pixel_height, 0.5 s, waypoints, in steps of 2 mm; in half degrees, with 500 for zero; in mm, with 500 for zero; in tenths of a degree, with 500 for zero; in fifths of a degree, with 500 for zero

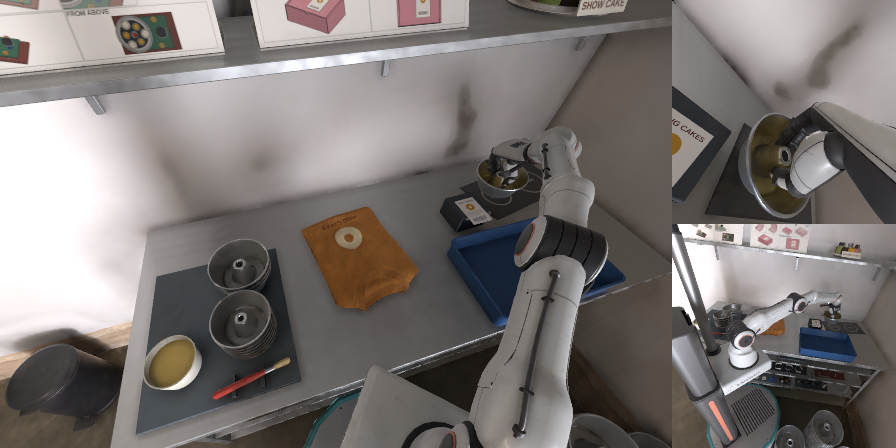R 603 657 775, 32 93 16, -25 -8 97, 32, tips 21 38 176, 34 94 178, 9 88 177, -14 60 80, -31 59 73. Base. Head 26 50. Camera 1646, 0 77 64, 100 0 0

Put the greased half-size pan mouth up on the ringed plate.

R514188472503520500485t503526493i497480494m500494498r500500500l501500500 B500500500
